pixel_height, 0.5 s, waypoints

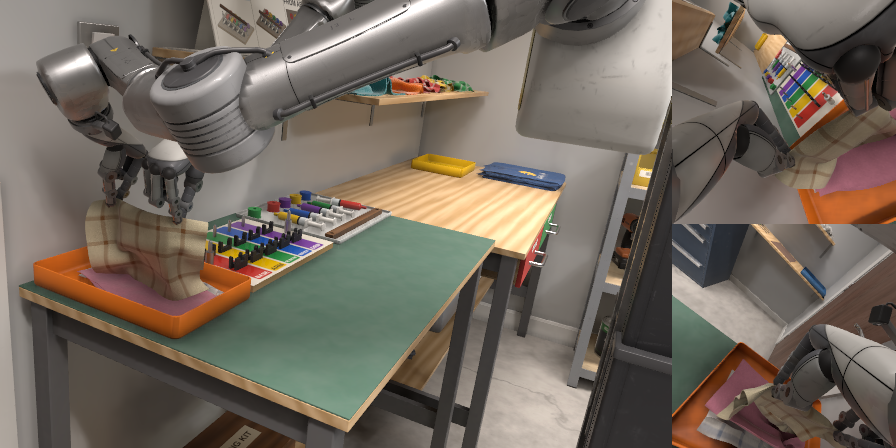R -231 282 857, -9 100 5, -45 0 -89, 0, tips 15 31 134, 20 42 131, 7 49 68, -11 47 60. L -349 282 938, -20 97 11, -45 0 -89, 0, tips 17 -40 135, 18 -54 135, 7 -48 68, -11 -46 60. Base. Camera 434, 3 29 96, 99 -11 0

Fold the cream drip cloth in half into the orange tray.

R164232130500500500500t503529489i503483490m500499501r500500500 L108210131500500500501t504470487i506530484m500500500r500501501 B500500500
